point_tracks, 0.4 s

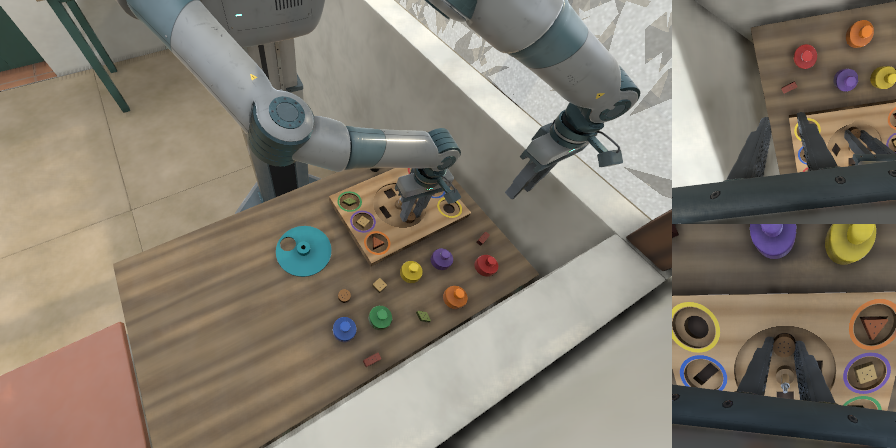R 210 -28 902, -3 50 87, -94 27 -19, 30. L 428 -82 744, -3 49 87, -88 39 -25, 38. Base. Camera 804, 3 -50 -87
0: (420.7, 187.8, 0.798)
1: (417.6, 210.8, 0.907)
2: (401.5, 215.5, 0.897)
10: (550.7, 152.1, 0.640)
11: (509.8, 192.2, 0.737)
12: (528.3, 183.0, 0.751)
base: (0.000, 0.000, 0.000)

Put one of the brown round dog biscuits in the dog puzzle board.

0: (419.8, 189.0, 0.803)
1: (416.3, 211.9, 0.911)
2: (401.3, 216.3, 0.902)
10: (550.8, 152.1, 0.640)
11: (509.9, 192.2, 0.737)
12: (528.4, 183.0, 0.751)
